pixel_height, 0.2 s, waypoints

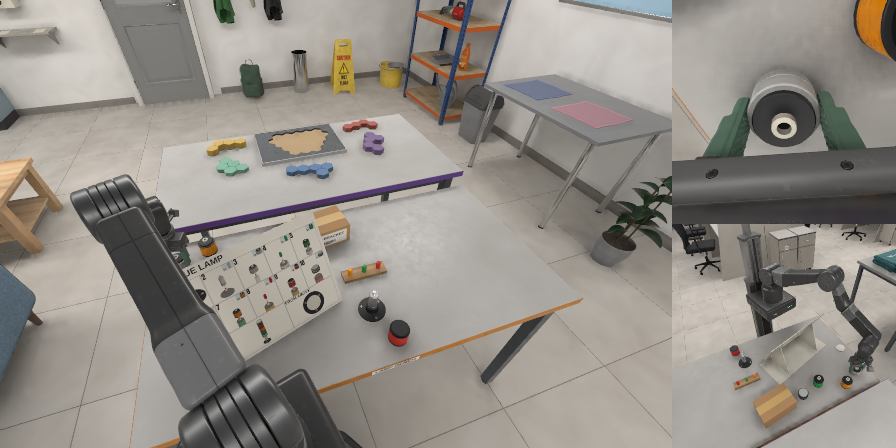R -535 813 683, 1 100 0, 100 -1 3, 55. Base. Head -31 43. Camera 835, 0 68 73, 100 0 0

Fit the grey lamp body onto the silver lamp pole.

R175256048500486500496 B500500500
